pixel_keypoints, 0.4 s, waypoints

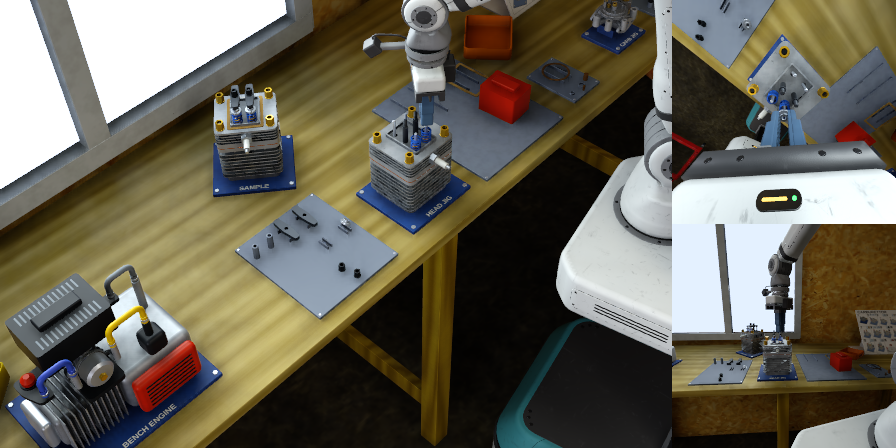R 153 -185 1589, 6 67 74, -5 -74 67, 11. Base. Camera 1247, -6 -67 -74

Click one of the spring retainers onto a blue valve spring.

R589254502590344504588333500 B500500500
